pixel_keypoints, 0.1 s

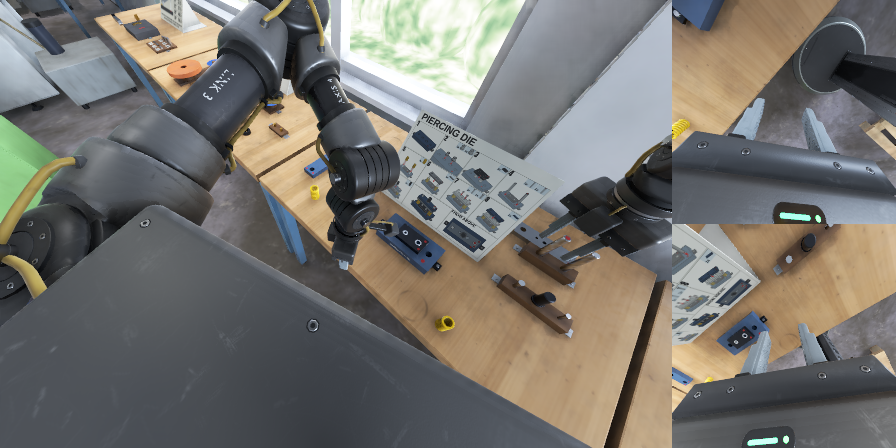R 421 37 422, 0 53 85, 35 80 -49, 40. L 28 76 569, 0 53 85, -28 82 -50, 54. Base. Camera 675, 0 -53 -85

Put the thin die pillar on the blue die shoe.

R805475557723508544745549544 L512508500 B500500500
